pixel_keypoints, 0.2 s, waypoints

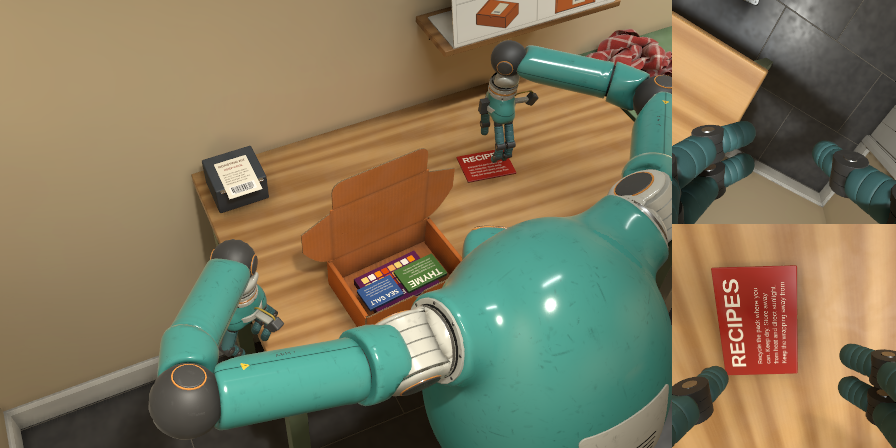R 351 -183 1785, 1 65 76, 25 73 -63, 71, tips 0 -45 145, 12 43 147, -12 43 147. L -154 211 1426, 3 64 76, -62 61 -49, 36, tips 0 27 146, 12 -26 147, -12 -27 147. Base. Camera 1364, -2 -64 -77

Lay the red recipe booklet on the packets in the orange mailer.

R659308510645349509659386512t500500500i500500500m500500500 L406617500404688501423659499t500500500i500500500m500500500 B500500500
